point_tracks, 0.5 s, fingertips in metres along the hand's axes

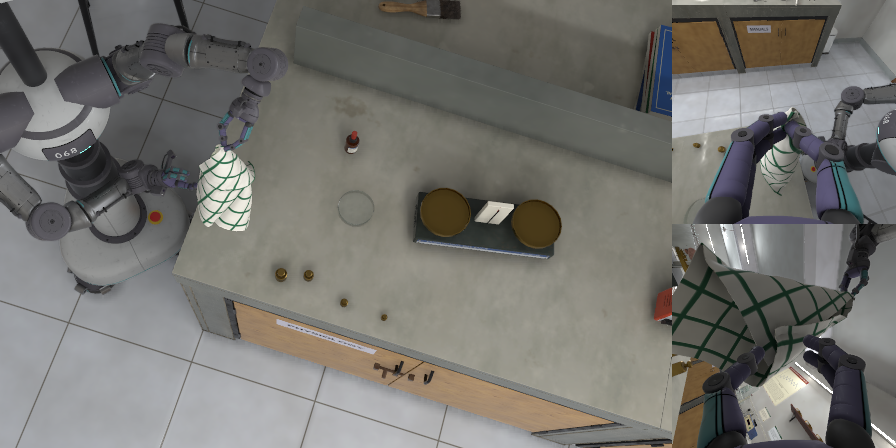R -322 -96 1693, 85 9 -53, -45 -41 -79, 32, tips 0 -22 96, 8 21 96, -8 21 96. L -205 -150 1445, -47 82 32, -85 -52 8, 0, tips 0 6 96, 8 -3 97, -8 -2 97. Camera 2622, 9 -30 -95
0: (150.8, 176.7, 1.757)
1: (196.6, 184.8, 1.714)
2: (182.5, 174.3, 1.673)
3 thumb: (0.000, -0.022, 0.096)
4 index: (0.008, 0.021, 0.096)
5 middle: (-0.008, 0.021, 0.096)
10: (254.4, 88.3, 1.407)
11: (222.2, 141.3, 1.446)
12: (231.1, 146.7, 1.444)
13 thumb: (0.000, 0.006, 0.096)
14 index: (0.008, -0.003, 0.097)
15 middle: (-0.008, -0.002, 0.097)

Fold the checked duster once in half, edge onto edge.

0: (158.6, 179.4, 1.735)
1: (205.4, 187.0, 1.693)
2: (191.4, 176.6, 1.652)
10: (254.3, 88.4, 1.407)
11: (222.1, 141.4, 1.446)
12: (231.0, 146.8, 1.444)
13 thumb: (0.000, -0.001, 0.093)
14 index: (0.008, 0.003, 0.094)
15 middle: (-0.008, 0.004, 0.094)
